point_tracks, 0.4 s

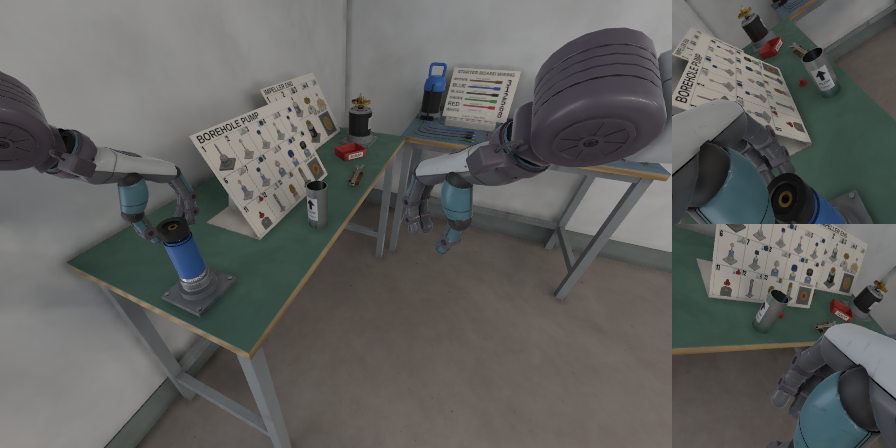R 153 15 451, -1 80 60, -35 -56 75, 34, tips 21 31 153, 34 85 155, 9 85 154. L -306 1 518, 0 79 61, -35 57 -74, 43, tips 21 -27 153, 34 -91 155, 8 -90 154. Base. Camera 494, 0 -80 -60
0: (448.8, 162.5, 0.380)
1: (440.9, 242.2, 0.431)
2: (420.5, 222.7, 0.471)
3: (0.021, 0.031, 0.153)
4: (0.034, 0.085, 0.155)
5: (0.009, 0.085, 0.154)
10: (141.5, 163.9, 0.444)
11: (154.7, 234.0, 0.494)
12: (182.0, 214.2, 0.541)
13: (0.021, -0.027, 0.153)
14: (0.034, -0.091, 0.155)
15: (0.008, -0.090, 0.154)
base: (0.000, 0.000, 0.000)

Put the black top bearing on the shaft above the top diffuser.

0: (448.8, 162.5, 0.380)
1: (441.0, 242.2, 0.431)
2: (420.6, 222.7, 0.471)
4: (0.033, 0.086, 0.155)
10: (143.9, 169.8, 0.450)
11: (160.1, 236.1, 0.505)
12: (180.7, 220.7, 0.541)
13: (0.023, -0.048, 0.148)
14: (0.033, -0.079, 0.152)
15: (0.008, -0.080, 0.151)
